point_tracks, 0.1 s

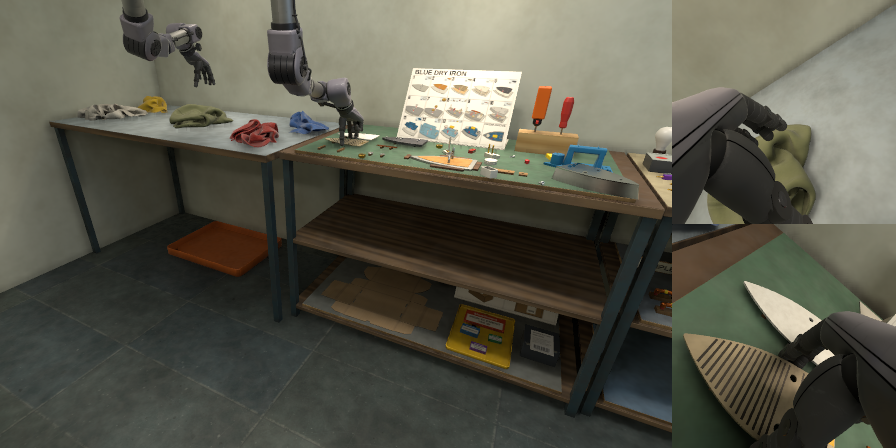R 46 -329 1462, -1 90 43, 46 -38 80, 84, tips 15 -1 125, 25 98 127, 5 98 125, -11 40 65, -27 38 59. L -590 -628 1666, -1 90 43, -29 41 -86, 96, tips 15 12 123, 26 -105 124, 5 -106 125, -16 -106 122, -40 -102 103. Base. Camera 1141, 1 -90 -43
0: (347.4, 107.3, 1.411)
1: (340.7, 141.7, 1.421)
2: (352.3, 136.5, 1.504)
3: (0.015, -0.001, 0.125)
4: (0.025, 0.098, 0.127)
5: (0.005, 0.098, 0.125)
6: (-0.011, 0.040, 0.065)
7: (-0.027, 0.038, 0.059)
10: (199.0, 52.9, 1.614)
11: (195.0, 83.5, 1.616)
12: (210.6, 81.3, 1.716)
13: (0.015, 0.012, 0.123)
14: (0.026, -0.105, 0.124)
15: (0.005, -0.106, 0.125)
16: (-0.016, -0.106, 0.122)
17: (-0.040, -0.102, 0.103)
base: (0.000, 0.000, 0.000)

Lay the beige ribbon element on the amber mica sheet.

0: (347.5, 107.2, 1.411)
1: (341.9, 141.1, 1.427)
2: (351.6, 136.7, 1.497)
3: (0.015, 0.013, 0.126)
4: (0.025, 0.096, 0.127)
5: (0.005, 0.090, 0.125)
6: (-0.011, 0.040, 0.063)
7: (-0.027, 0.037, 0.057)
